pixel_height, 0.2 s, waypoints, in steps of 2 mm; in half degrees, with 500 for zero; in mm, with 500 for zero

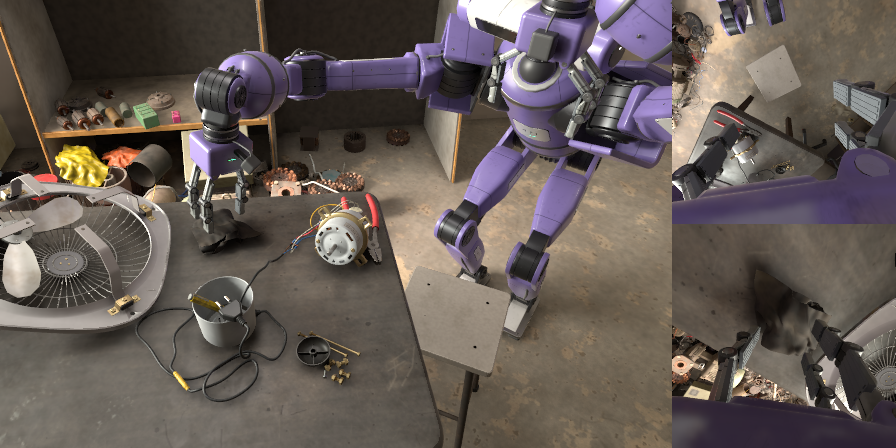R -229 660 773, -13 99 -10, -77 -17 -61, 70. L 320 427 741, 0 100 0, 78 0 -62, 128. Camera 1433, 0 67 74, 100 0 0

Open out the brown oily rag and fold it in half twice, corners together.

R221216378500501499497
